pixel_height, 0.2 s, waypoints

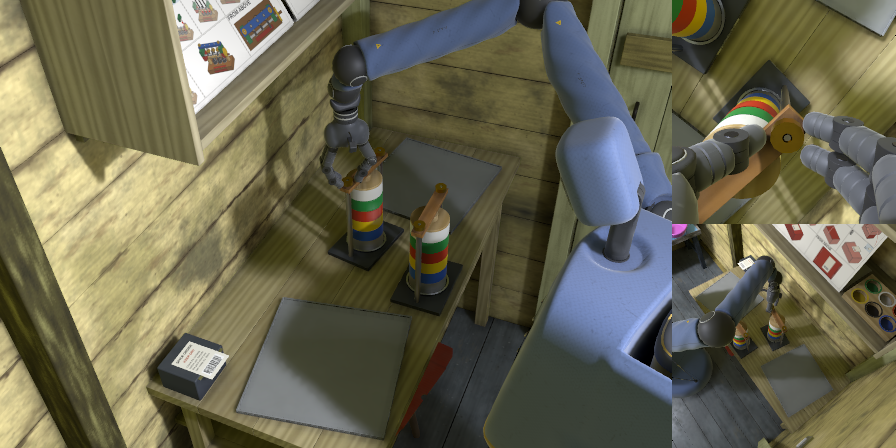R -27 1140 1520, -1 100 0, -99 -1 -13, 29, tips 0 -27 176, 15 25 177, -15 26 178. Base. Camera 1432, -3 65 76, 100 5 0

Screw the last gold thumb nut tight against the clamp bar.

R347176292501451500501t500501500i500499500m500499500 B500500500
